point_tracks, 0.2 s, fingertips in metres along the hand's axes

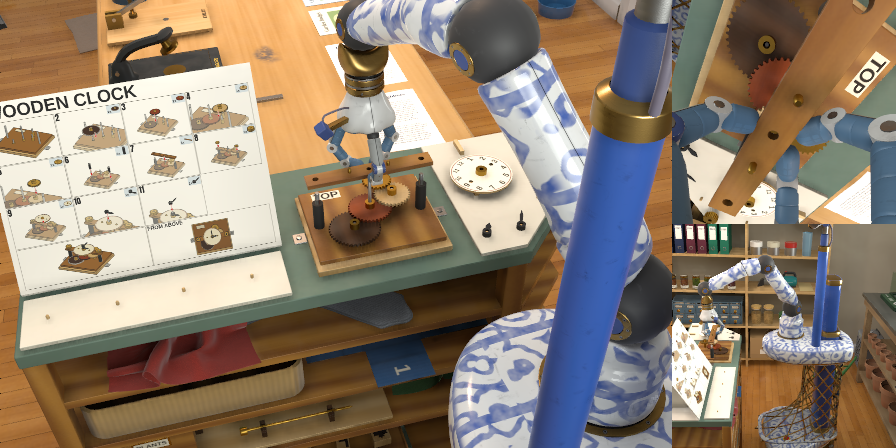R 53 -84 1273, 6 81 59, -23 -56 80, 25, tips 0 -28 133, 13 10 130, -12 10 130. Base. Camera 1788, -5 -76 -65
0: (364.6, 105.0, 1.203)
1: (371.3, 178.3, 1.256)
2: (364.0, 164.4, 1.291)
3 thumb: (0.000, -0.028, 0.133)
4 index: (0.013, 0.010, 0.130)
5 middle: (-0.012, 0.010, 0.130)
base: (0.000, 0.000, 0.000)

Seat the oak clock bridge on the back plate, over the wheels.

0: (365.2, 109.7, 1.208)
1: (370.7, 180.3, 1.266)
2: (365.8, 171.0, 1.290)
3 thumb: (0.000, -0.020, 0.129)
4 index: (0.010, 0.005, 0.127)
5 middle: (-0.009, 0.005, 0.127)
